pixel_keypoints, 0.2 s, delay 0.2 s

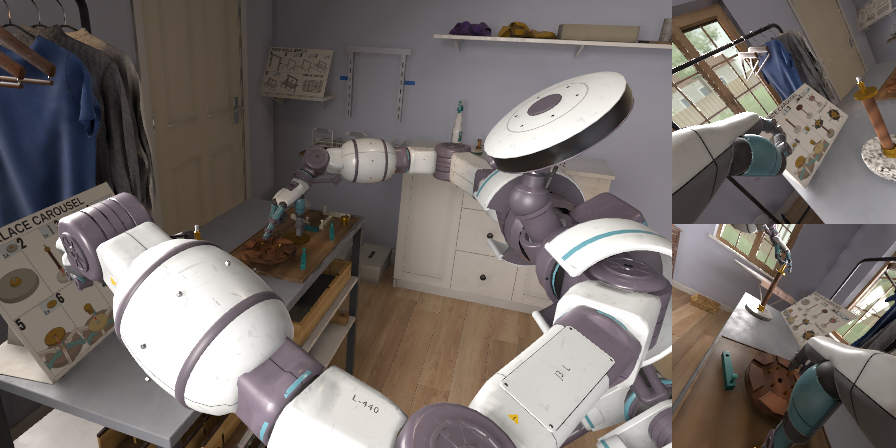R -160 27 1489, -18 96 21, -63 6 -78, 86, tips 22 -14 152, 22 130 153, 8 55 93. L -382 113 764, -27 78 57, 64 59 -50, 0, tips 45 -96 117, 40 -136 150, 7 -49 81. Base. Camera 1469, 4 -93 -37

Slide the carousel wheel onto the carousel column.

R453456500456511495437515507t499516501i499480502m500500500 L256519500t500500500i500500500m500500500 B500500500
